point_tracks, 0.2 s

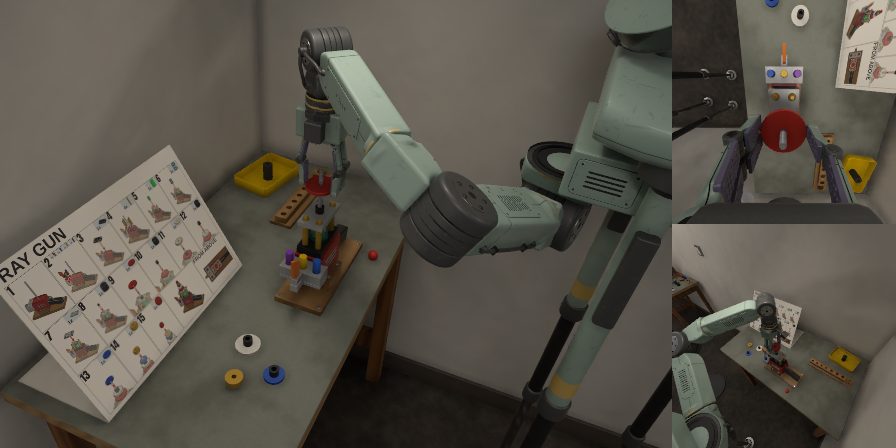R -29 -83 1003, -5 80 60, -92 -27 27, 56. Base. Camera 1571, 6 -79 -61
0: (322.2, 120.3, 0.931)
1: (338.5, 183.7, 0.992)
2: (301.3, 173.7, 1.013)
base: (0.000, 0.000, 0.000)

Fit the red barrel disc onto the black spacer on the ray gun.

0: (321.5, 136.5, 0.949)
1: (336.0, 197.3, 1.012)
2: (302.3, 188.0, 1.031)
